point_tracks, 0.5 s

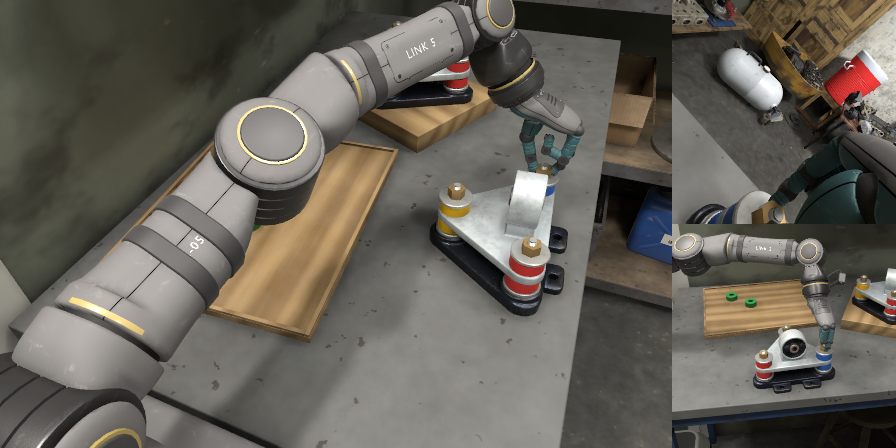R 273 -76 689, 6 74 67, 92 21 -32, 5, tips 12 27 104, 14 52 105, 6 38 53. Base. Camera 516, -6 -74 -67
0: (564.3, 81.3, 0.609)
1: (533.2, 163.6, 0.693)
2: (553.3, 167.0, 0.685)
3: (0.012, 0.027, 0.104)
4: (0.014, 0.052, 0.105)
5: (0.006, 0.038, 0.053)
base: (0.000, 0.000, 0.000)

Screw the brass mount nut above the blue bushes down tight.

0: (564.0, 81.2, 0.608)
1: (531.1, 163.3, 0.694)
2: (554.2, 167.2, 0.684)
3: (0.012, 0.024, 0.105)
4: (0.013, 0.055, 0.106)
